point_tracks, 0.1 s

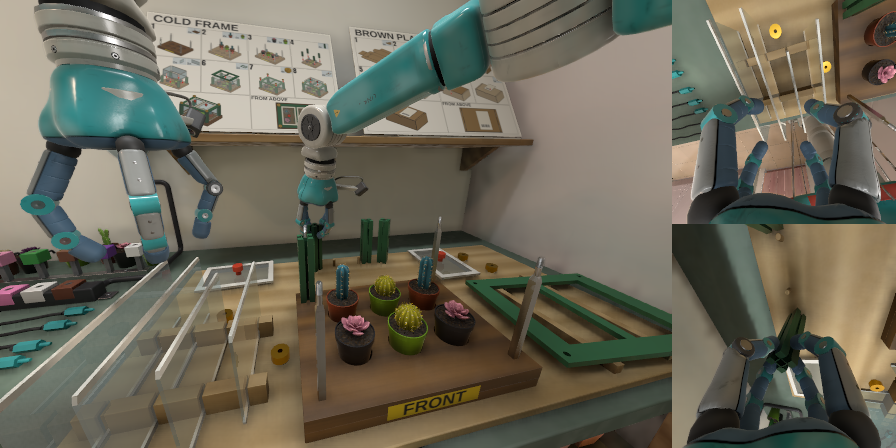R -48 11 502, -12 85 51, -69 29 -66, 20, tips 0 -16 124, 18 0 124, 0 17 124, -16 0 124. L -167 11 204, 0 96 29, 75 -19 64, 61, tips 0 38 123, 37 0 123, 0 -37 123, -37 0 123. Base. Camera 1110, 0 -96 -29
0: (318.1, 176.8, 0.441)
1: (320.2, 225.4, 0.515)
2: (306.8, 230.8, 0.489)
3: (0.000, -0.016, 0.124)
4: (0.018, 0.000, 0.124)
5: (0.000, 0.017, 0.124)
6: (-0.016, 0.000, 0.124)
10: (113.6, 85.2, 0.169)
11: (201.3, 226.1, 0.230)
12: (85.8, 246.5, 0.178)
13: (0.000, 0.038, 0.123)
14: (0.037, 0.000, 0.123)
15: (0.000, -0.037, 0.123)
16: (-0.037, 0.000, 0.123)
base: (0.000, 0.000, 0.000)

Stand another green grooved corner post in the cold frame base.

0: (318.0, 176.6, 0.441)
1: (317.3, 226.4, 0.510)
2: (309.8, 229.4, 0.495)
3: (0.000, 0.001, 0.114)
4: (-0.007, 0.000, 0.109)
5: (0.000, -0.007, 0.109)
6: (0.009, 0.000, 0.109)
10: (113.7, 85.2, 0.169)
11: (201.7, 226.0, 0.230)
12: (85.5, 246.5, 0.178)
14: (0.038, 0.000, 0.123)
15: (0.000, -0.038, 0.123)
16: (-0.038, 0.000, 0.123)
